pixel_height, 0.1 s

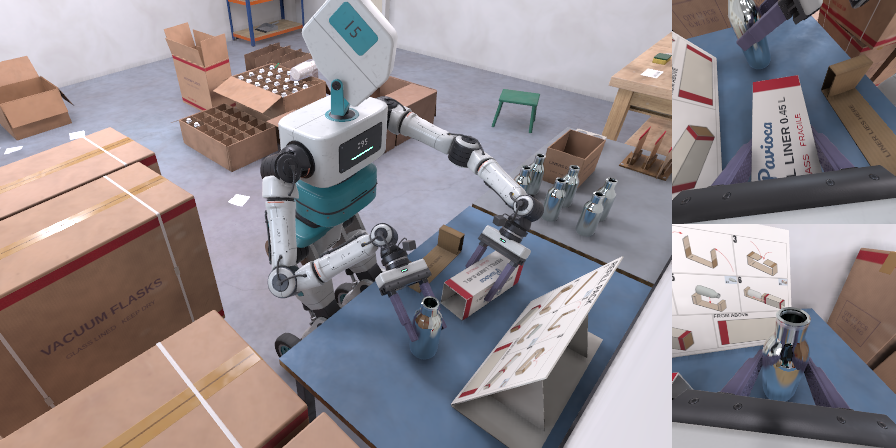R 202 881 706, 36 50 -79, -91 0 -42, 70. L 373 930 893, -50 79 -36, -58 0 81, 80. Base. Camera 968, -1 61 79, 100 2 0

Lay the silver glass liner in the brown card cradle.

R427325101504498499496 L476282052499498500495 B500500500
